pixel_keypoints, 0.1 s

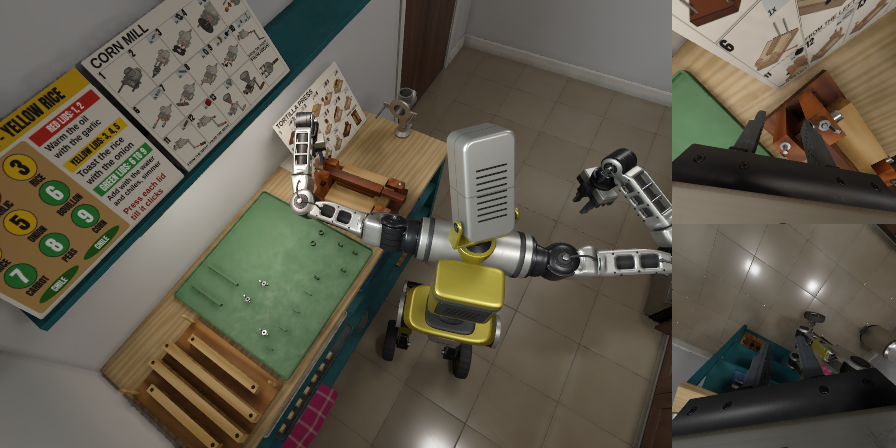R 772 -61 1176, 9 49 87, 18 85 -50, 34. L -86 -244 1443, 9 49 87, 99 -16 -1, 50. Base. Camera 1279, -9 -49 -87

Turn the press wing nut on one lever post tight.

R762436500 L472366509485395509470400508 B500500500
